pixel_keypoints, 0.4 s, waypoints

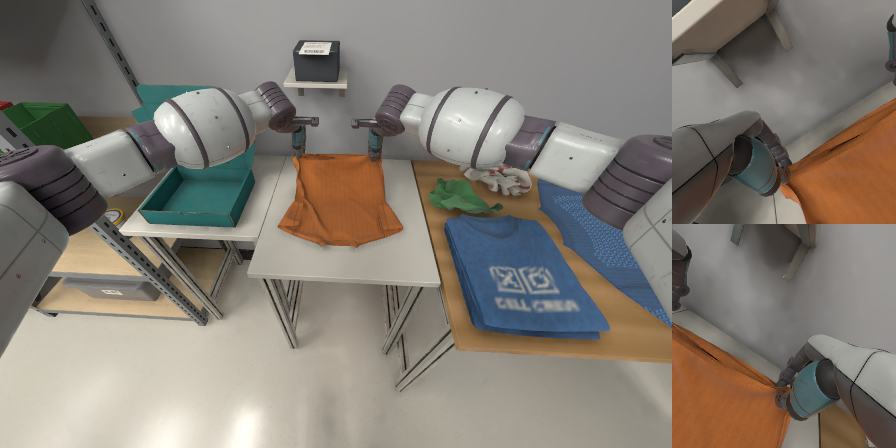R 129 -231 838, 0 60 80, 4 -80 60, 0, tips 24 51 152, 31 71 155, 6 68 153. L -125 -244 851, 0 60 80, -4 80 -60, 0, tips 21 -54 151, 29 -68 154, 6 -66 153. Base. Head 0 48. Camera 585, 0 -67 -74

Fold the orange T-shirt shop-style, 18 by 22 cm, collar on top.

R540365550536414538536409539t501522491i498481492m500494498 L460362550463410539464406539t504481492i500515494m500506497 B500500500
